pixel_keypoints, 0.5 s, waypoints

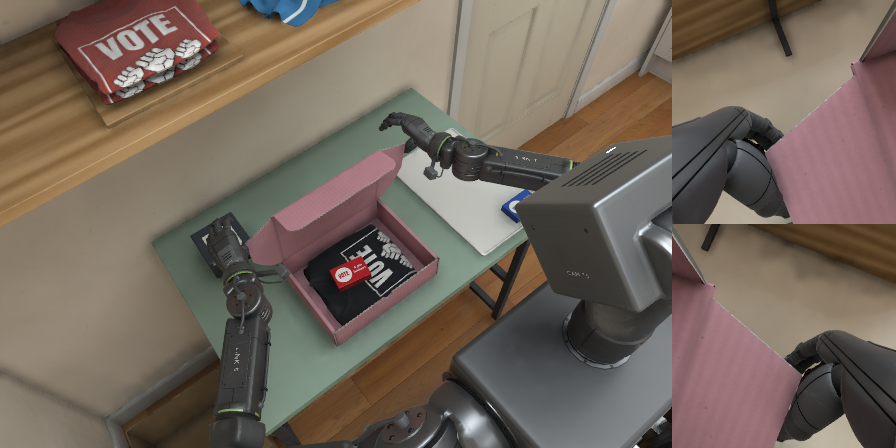R 122 -196 1138, -63 11 77, -38 -91 -18, 44, tips 10 12 105, 17 68 106, 4 68 105, -11 68 103, -23 70 92. L -207 19 1032, -3 -28 96, 59 77 24, 43, tips 9 -12 104, 17 -68 105, 3 -68 105, -10 -68 102, -23 -70 92. Base. Camera 1875, -11 -56 -82

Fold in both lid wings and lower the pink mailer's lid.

R590378483555418485544376484t506499500i500501500m500500500l500500500 L415547499432536500411499499t508501500i500500500m500499500r500500500l500500500 B500500500
